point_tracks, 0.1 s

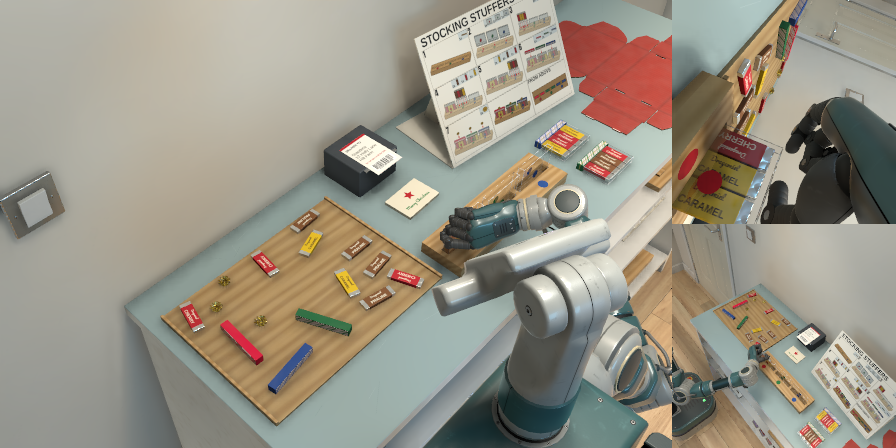R 217 -1 1448, -67 -21 71, -69 53 -49, 17, tips 17 25 107, 17 69 108, 6 44 70, -10 41 61, -22 40 54. Base. Camera 1149, -2 -69 -73
0: (500.1, 236.2, 1.362)
1: (454.3, 217.2, 1.457)
2: (442.5, 227.5, 1.439)
3: (0.017, 0.025, 0.107)
4: (0.017, 0.069, 0.108)
5: (0.006, 0.044, 0.070)
6: (-0.010, 0.041, 0.061)
7: (-0.022, 0.040, 0.054)
base: (0.000, 0.000, 0.000)

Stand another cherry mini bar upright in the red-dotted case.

0: (500.3, 230.8, 1.352)
1: (454.9, 213.3, 1.449)
2: (442.8, 223.5, 1.431)
5: (0.006, 0.044, 0.073)
6: (-0.010, 0.041, 0.062)
7: (-0.021, 0.038, 0.057)
